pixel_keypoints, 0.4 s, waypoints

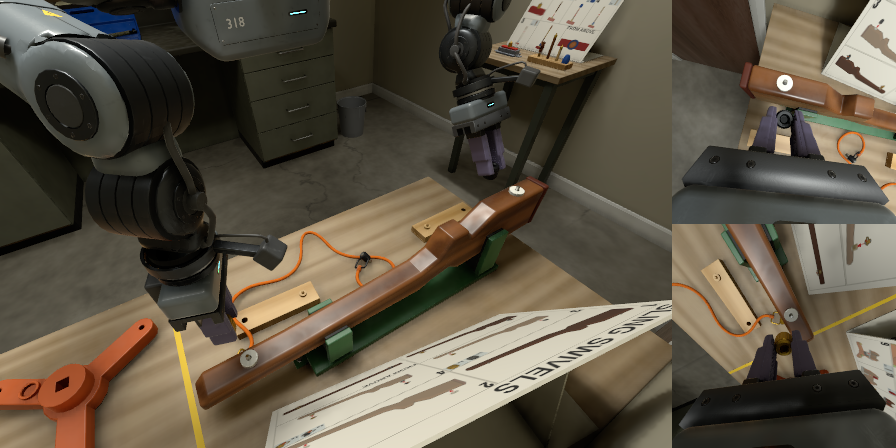R -145 129 408, 5 73 68, 20 66 -72, 24. L 289 -108 589, 33 91 24, -84 40 -37, 23. Camera 528, -5 -73 -68

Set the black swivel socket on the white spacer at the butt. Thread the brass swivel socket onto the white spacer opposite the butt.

R363608521392677495396696541 L658305445668410455675405441
